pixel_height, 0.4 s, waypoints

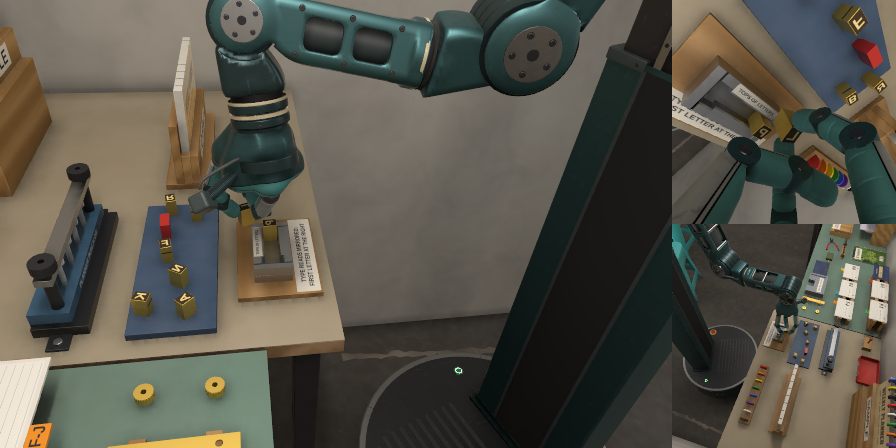R -86 407 531, -18 93 33, -46 -38 81, 25, tips 0 29 106, 15 8 154, -15 8 154. Base. Camera 487, 4 62 78, 100 -6 0

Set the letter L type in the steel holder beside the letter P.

R270215076499540500485t500500499i487492493m514492493 B500500500
